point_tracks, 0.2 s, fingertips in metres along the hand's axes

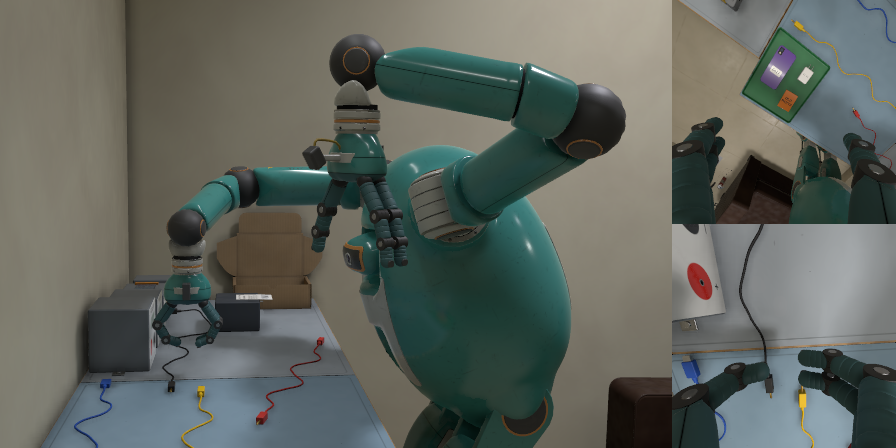R -290 240 1508, 0 99 11, 99 -1 14, 27, tips 0 -23 130, 12 21 131, -12 21 131. L 24 31 990, -2 99 10, -63 -9 77, 126, tips 0 75 145, 12 -74 147, -12 -74 147. Base. Camera 1224, 1 -99 -10
0: (186.5, 285.1, 1.495)
1: (175.4, 345.6, 1.505)
2: (199.7, 344.8, 1.512)
3 thumb: (0.000, -0.023, 0.130)
4 index: (0.012, 0.021, 0.131)
5 middle: (-0.012, 0.021, 0.131)
10: (355.2, 153.5, 0.978)
11: (318.4, 240.7, 1.047)
12: (392.5, 253.8, 0.934)
13 thumb: (0.000, 0.075, 0.145)
14 index: (0.012, -0.074, 0.147)
15 middle: (-0.012, -0.074, 0.147)
base: (0.000, 0.000, 0.000)

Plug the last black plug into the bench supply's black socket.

0: (174.0, 289.1, 1.453)
1: (162.4, 351.3, 1.463)
2: (187.5, 350.5, 1.469)
5 middle: (-0.012, 0.021, 0.130)
10: (355.3, 153.3, 0.977)
11: (318.3, 240.4, 1.046)
12: (392.5, 253.7, 0.934)
